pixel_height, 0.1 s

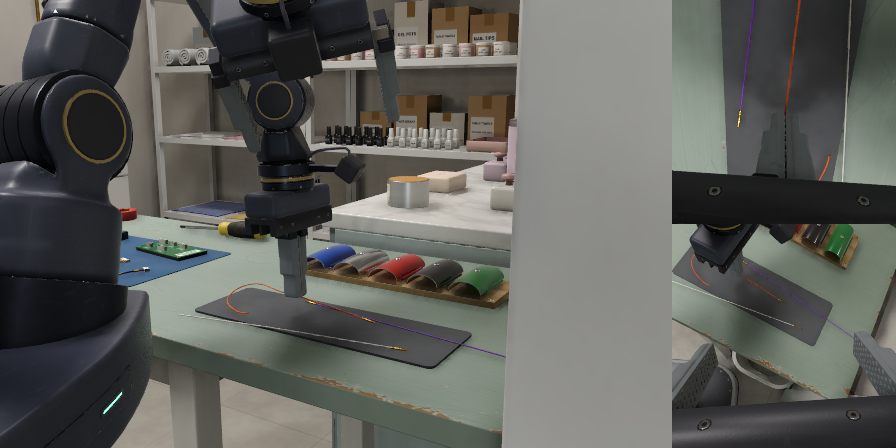R -14 29 563, 19 77 60, 98 -21 -4, 110. L -52 241 768, 5 100 -4, -56 -1 -83, 0. Base. Camera 279, 0 21 98, 100 1 0

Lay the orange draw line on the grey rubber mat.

R319119249 L297294025500504499500 B500500500
